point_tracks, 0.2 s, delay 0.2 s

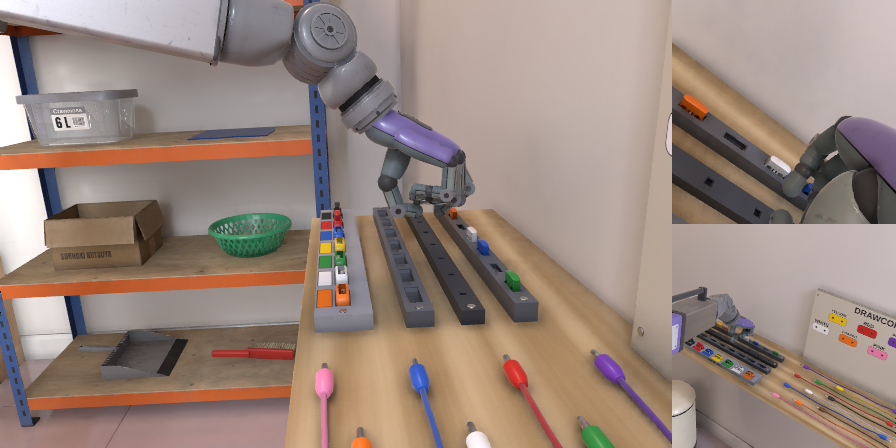R 107 -3 605, 7 96 28, 100 -5 -7, 0, tips 18 34 104, 19 62 104, 7 37 86, -8 32 78, -19 32 70. Base. Camera 212, -5 -96 -28
0: (425.5, 114.4, 0.572)
1: (419.0, 220.6, 0.605)
2: (436.5, 219.7, 0.604)
3: (0.018, 0.034, 0.104)
4: (0.019, 0.062, 0.104)
5: (0.007, 0.037, 0.086)
6: (-0.008, 0.032, 0.078)
7: (-0.019, 0.032, 0.070)
base: (0.000, 0.000, 0.000)

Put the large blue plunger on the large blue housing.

0: (478.6, 129.2, 0.533)
1: (469.2, 241.8, 0.567)
2: (488.1, 240.8, 0.565)
4: (0.019, 0.061, 0.104)
5: (0.007, 0.037, 0.087)
6: (-0.008, 0.031, 0.078)
7: (-0.018, 0.033, 0.070)
